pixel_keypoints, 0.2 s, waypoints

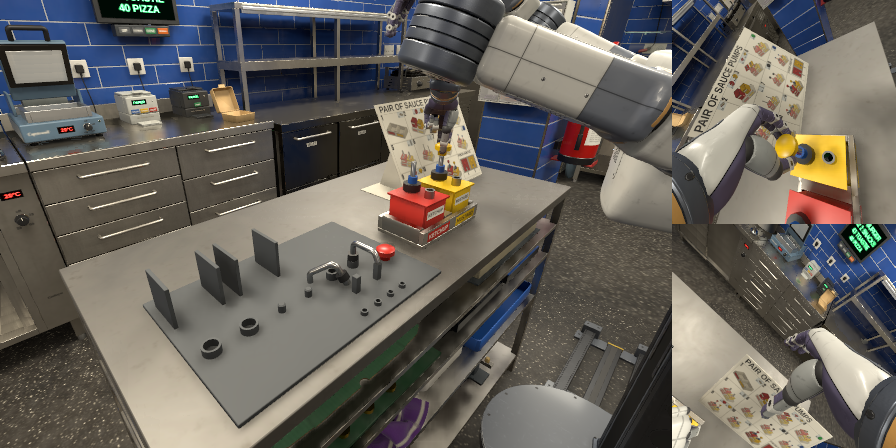R 190 -491 916, 0 89 45, -83 -25 50, 96, tips 15 -12 123, 21 106 124, 4 106 125, -13 107 122, -28 104 102. L 267 -194 890, 1 89 46, -25 44 -86, 31, tips 14 -24 124, 24 -70 125, 6 -70 125, -10 -43 56, -22 -41 51. Base. Camera 421, 0 -89 -45

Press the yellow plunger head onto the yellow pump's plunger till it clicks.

R576136502594213502551214502 L611316508605394514605388499t505463486i497520494m500519493r500500501l500500500 B500500500
